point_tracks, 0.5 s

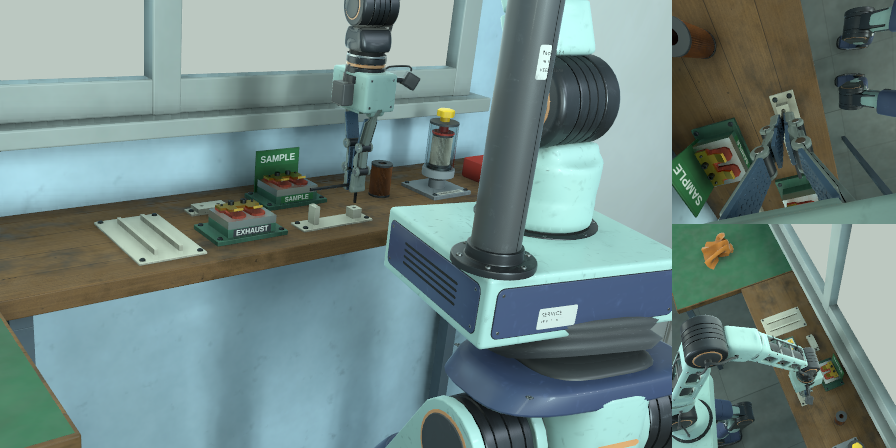R 31 -75 1321, -8 93 35, 56 33 -76, 4. Camera 454, 8 -93 -35
0: (360.6, 106.9, 1.279)
1: (349.5, 176.0, 1.330)
2: (357.9, 180.2, 1.312)

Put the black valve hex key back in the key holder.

0: (360.6, 112.6, 1.282)
1: (350.2, 181.6, 1.331)
2: (357.2, 185.2, 1.316)
